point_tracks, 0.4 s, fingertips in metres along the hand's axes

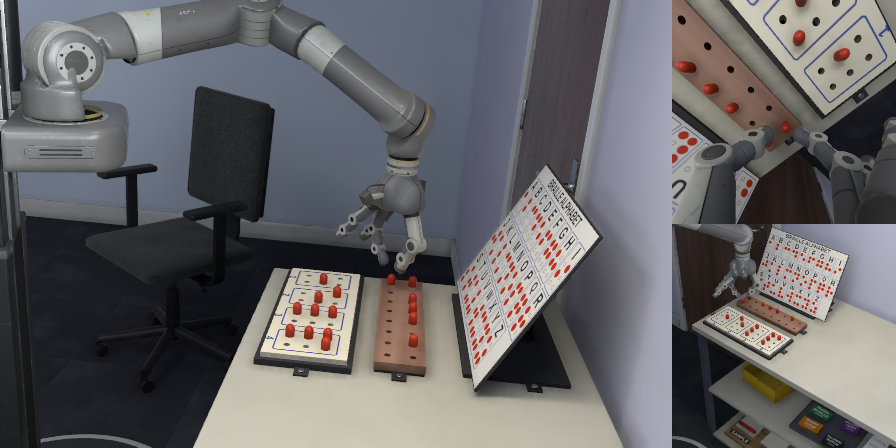R 111 67 1457, -8 94 32, -64 -30 71, 24, tips 0 -25 176, 30 125 157, 0 22 178, -30 117 164. Camera 1426, 7 -94 -32
0: (397.5, 198.7, 1.418)
1: (398.9, 260.5, 1.441)
2: (383.5, 253.2, 1.472)
3 thumb: (0.000, -0.025, 0.176)
4 index: (0.030, 0.125, 0.157)
5 middle: (0.000, 0.022, 0.178)
6 ring: (-0.030, 0.117, 0.164)

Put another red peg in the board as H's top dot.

0: (418.7, 205.6, 1.427)
1: (420.1, 266.9, 1.450)
2: (404.3, 259.5, 1.481)
3 thumb: (0.000, -0.026, 0.176)
4 index: (0.030, 0.125, 0.156)
6 ring: (-0.030, 0.122, 0.159)
